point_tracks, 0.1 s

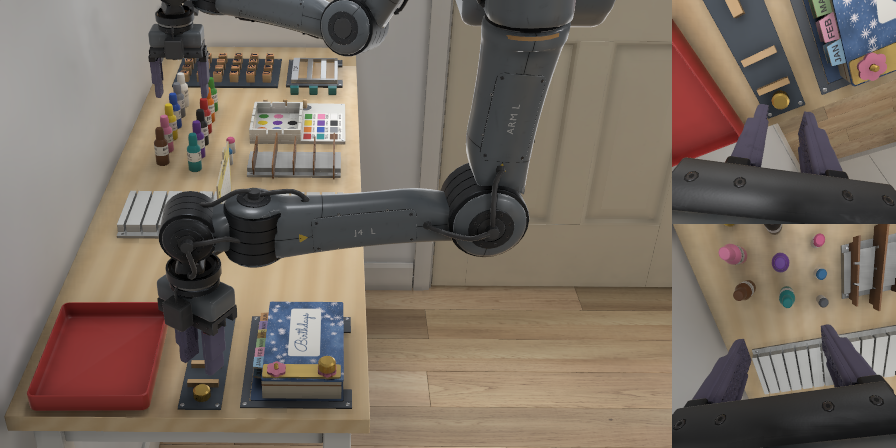R -293 -256 1688, 0 84 54, 100 1 -1, 75. L -182 179 1199, -1 84 54, 83 31 -47, 34. Base. Camera 872, 1 -84 -54
0: (175.1, 28.0, 1.624)
1: (156.0, 88.4, 1.689)
2: (206.0, 88.8, 1.688)
10: (194.2, 283.8, 1.134)
11: (216.1, 363.1, 1.186)
12: (185.8, 347.9, 1.211)
base: (0.000, 0.000, 0.000)

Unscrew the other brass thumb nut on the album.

0: (175.3, 28.1, 1.624)
1: (156.2, 88.5, 1.689)
2: (206.2, 88.8, 1.688)
10: (211.6, 276.0, 1.130)
11: (226.3, 359.9, 1.175)
12: (210.1, 337.0, 1.214)
